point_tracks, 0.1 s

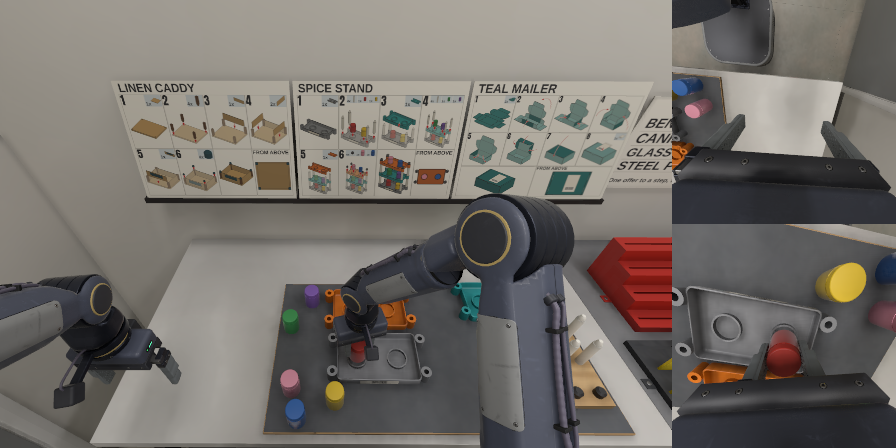R 53 296 748, 0 76 66, -97 17 -19, 41. L -347 271 557, 0 75 66, -100 0 0, 110. Base. Head 0 41. Camera 787, 0 -75 -66
0: (359.7, 319.0, 0.670)
1: (369.1, 343.7, 0.754)
2: (344.8, 349.8, 0.742)
10: (108.2, 340.5, 0.478)
11: (103.8, 374.6, 0.557)
12: (176.7, 374.7, 0.557)
base: (0.000, 0.000, 0.000)
head: (0.001, 0.716)

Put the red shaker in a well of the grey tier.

0: (359.2, 319.8, 0.673)
1: (366.8, 344.8, 0.757)
2: (346.5, 349.9, 0.747)
10: (108.3, 340.5, 0.478)
11: (103.8, 374.6, 0.557)
12: (176.7, 374.7, 0.557)
head: (-0.002, 0.717)
